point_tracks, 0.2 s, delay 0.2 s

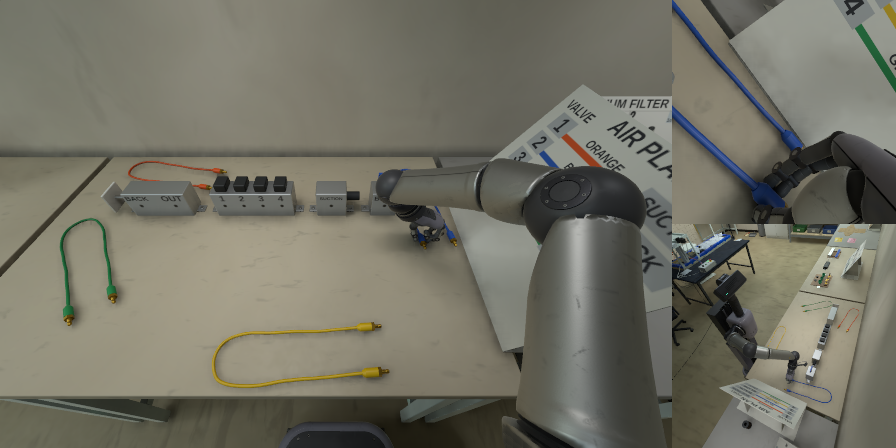R 218 33 661, 4 68 73, 100 -5 -1, 15, tips 13 23 105, 20 49 106, 6 51 106, -8 34 56. Base. Head 0 49. Camera 1383, 0 -66 -75
0: (433.2, 200.6, 0.573)
1: (415.2, 236.6, 0.661)
2: (429.1, 235.9, 0.661)
3: (0.013, 0.023, 0.105)
4: (0.020, 0.049, 0.106)
5: (0.006, 0.051, 0.106)
6: (-0.008, 0.034, 0.056)
base: (0.000, 0.000, 0.000)
head: (0.002, 0.850)

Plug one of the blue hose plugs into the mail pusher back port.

0: (433.9, 202.0, 0.570)
1: (418.7, 237.8, 0.658)
2: (426.8, 237.4, 0.657)
3: (0.014, 0.036, 0.101)
4: (0.019, 0.044, 0.104)
5: (0.004, 0.045, 0.103)
6: (-0.008, 0.034, 0.053)
head: (0.003, 0.850)
